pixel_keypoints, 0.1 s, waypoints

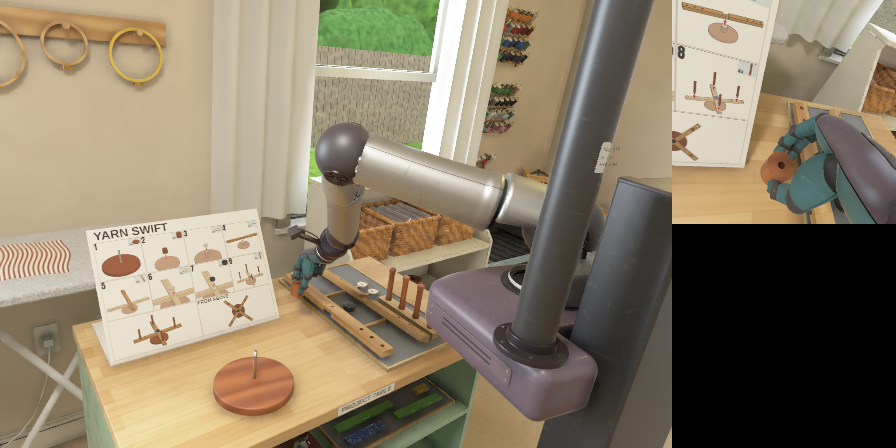R -94 161 1246, -34 90 28, -23 -36 90, 26, tips 15 26 124, 24 67 126, 6 66 125, -10 42 56, -22 41 51. Camera 1479, 9 -93 -35

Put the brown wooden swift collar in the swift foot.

R463560358446634365446624358t504527491i497484495m500490495r500500500l500500500
